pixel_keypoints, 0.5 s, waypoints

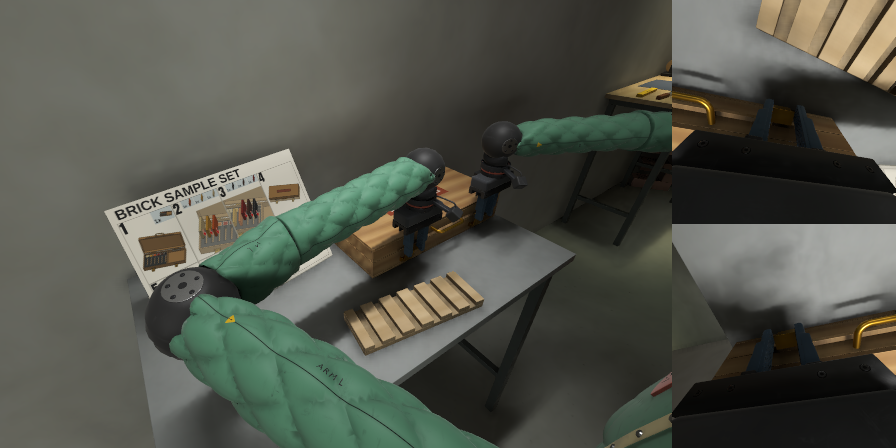R 409 -30 920, 5 83 56, -84 34 -43, 30. L 191 58 810, 5 83 56, -84 34 -42, 30. Camera 577, -5 -83 -56

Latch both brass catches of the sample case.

R653420505649476502639484506 L579467505568536506581526503
